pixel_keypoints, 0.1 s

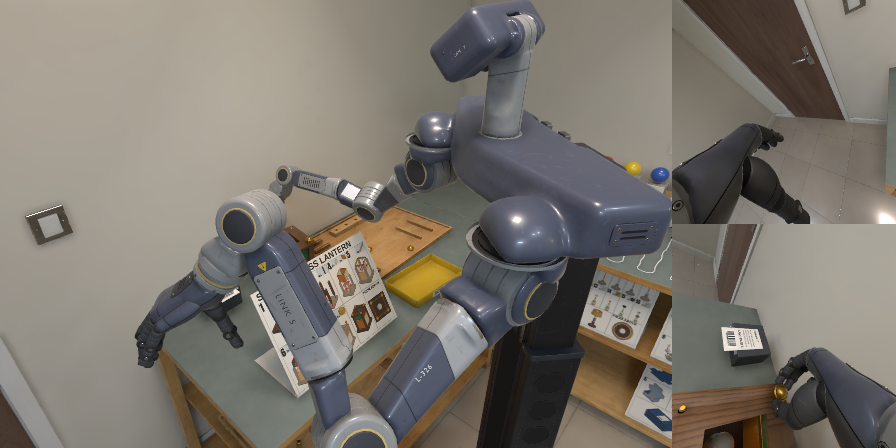R -251 40 1475, 4 87 49, -100 5 0, 18, tips 14 31 124, 24 64 125, 6 64 125, -10 40 64, -21 39 58. L -205 175 637, 5 87 49, 100 -7 3, 96, tips 15 12 123, 21 -106 124, 4 -106 125, -13 -107 122, -28 -104 102. Base. Camera 963, -4 -87 -49

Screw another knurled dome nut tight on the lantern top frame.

R421469500428516499422515501t501509497i499495499m500496499r500500497l501500498 L341578500 B500500500
